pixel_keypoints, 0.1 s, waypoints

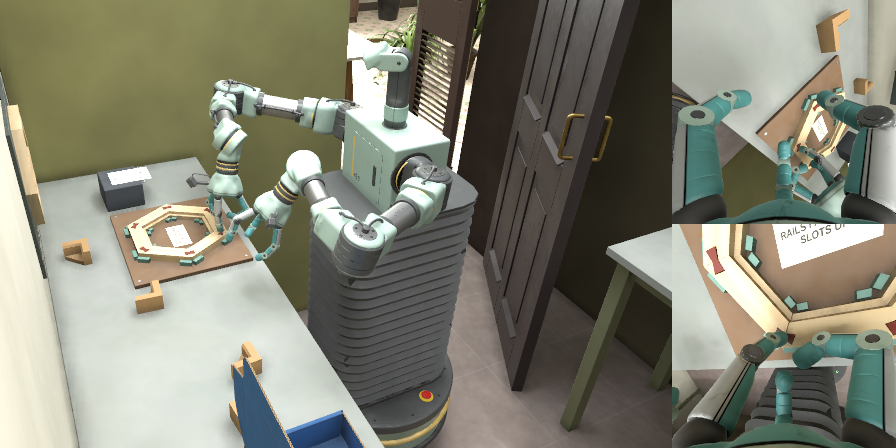R -314 4 1717, -15 95 28, 29 -23 93, 12, tips 0 -3 150, 16 9 108, -17 10 108. L -220 43 1546, -62 72 33, -68 -27 -68, 83, tips 0 49 146, 43 -25 146, -43 -25 147. Base. Camera 1013, 5 -84 -55

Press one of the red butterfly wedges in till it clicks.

R386438491380503493384500489t500503498i500500500m500500500 L439471500393515498428532501t500500500i500500500m499500500 B500500500
